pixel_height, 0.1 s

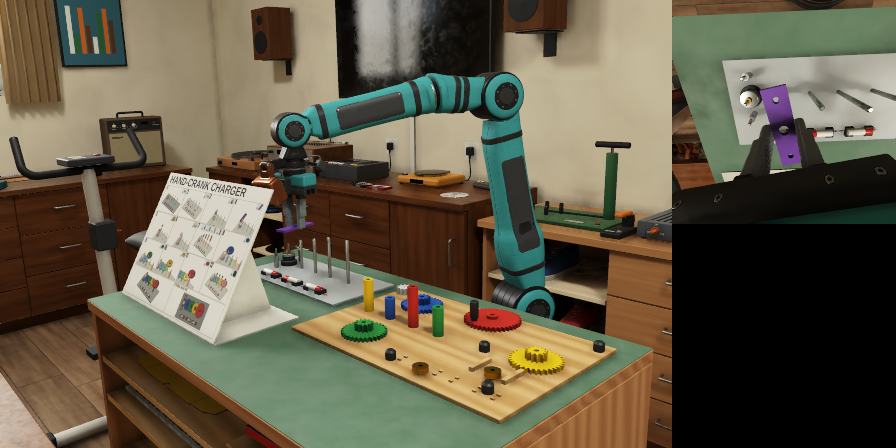R -112 319 1477, 0 100 -2, 77 -1 -63, 27. Camera 446, -1 22 98, 100 4 0

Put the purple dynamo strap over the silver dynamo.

R286229099501520500473
